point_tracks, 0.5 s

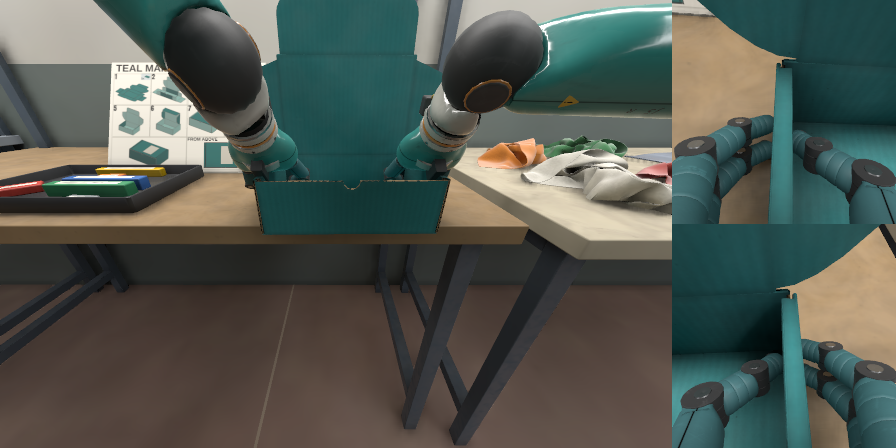R 133 -75 422, 0 26 96, 100 -2 0, 7, tips 0 -8 145, 12 16 147, -12 16 147. L -99 -71 415, 1 27 96, 100 -1 -1, 9, tips 0 11 143, 12 -15 147, -12 -15 147. Base. Head 0 28. Camera 963, 0 -88 -47
0: (432.3, 144.8, 0.306)
1: (398.7, 183.2, 0.422)
2: (413.1, 182.9, 0.422)
3: (0.000, -0.008, 0.145)
4: (0.012, 0.016, 0.147)
5: (-0.012, 0.016, 0.147)
10: (260.7, 146.0, 0.300)
11: (289.6, 184.6, 0.415)
12: (274.0, 184.7, 0.415)
13: (0.000, 0.011, 0.143)
14: (0.012, -0.015, 0.147)
15: (-0.012, -0.015, 0.147)
base: (0.000, 0.000, 0.000)
head: (0.000, 0.490)

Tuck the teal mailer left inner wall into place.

0: (432.4, 151.7, 0.309)
1: (396.0, 186.6, 0.426)
2: (415.6, 186.2, 0.426)
3: (0.000, -0.017, 0.145)
4: (0.012, 0.019, 0.146)
5: (-0.012, 0.019, 0.146)
10: (263.4, 157.8, 0.305)
11: (291.9, 190.8, 0.421)
12: (274.3, 190.8, 0.421)
13: (0.000, 0.014, 0.143)
14: (0.012, -0.016, 0.147)
15: (-0.012, -0.016, 0.146)
